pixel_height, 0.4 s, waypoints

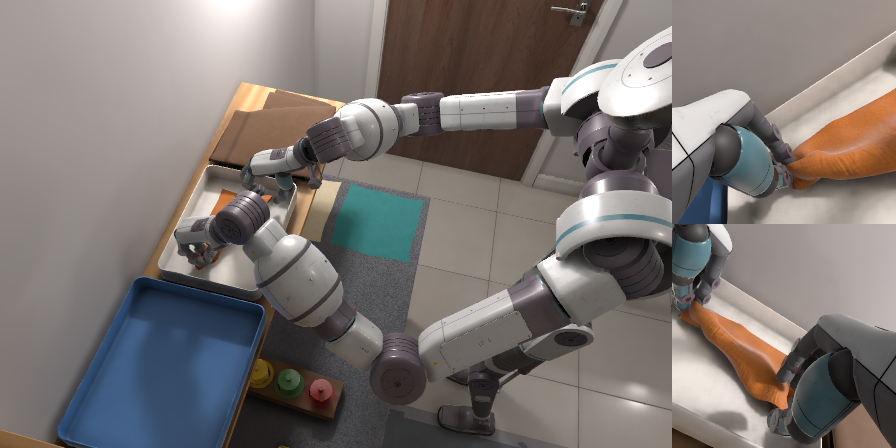R -128 1132 884, -15 99 0, -96 -14 23, 36, tips 21 30 153, 30 86 155, 6 86 155. L -257 1151 717, -2 100 0, 97 2 -24, 0, tips 18 -52 153, 31 -66 155, 6 -63 156. Base. Camera 1522, 3 82 58, 100 -4 0

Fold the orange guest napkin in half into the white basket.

R261186415500500494500t500500500i500500500m500500500 L204254371t507469486i497521491m501513492 B500500500
